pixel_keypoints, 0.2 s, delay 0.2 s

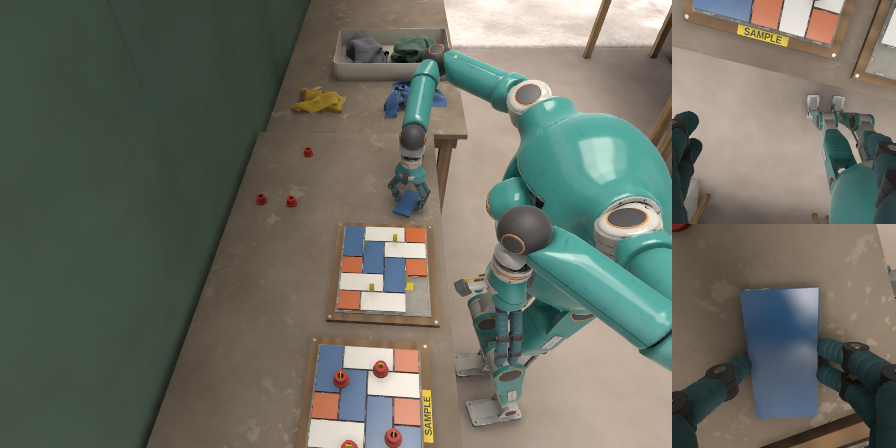R 223 -73 1403, 6 69 72, 88 31 -37, 50, tips 0 -34 145, 12 33 146, -12 33 146. L 276 172 803, 5 69 72, -9 -71 69, 126, tips 0 75 145, 12 -74 147, -12 -74 147. Base. Camera 995, -5 -69 -72

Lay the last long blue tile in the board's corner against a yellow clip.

R577416440564460442582467448t500509499i500493499m500493499 L668582500 B500500500
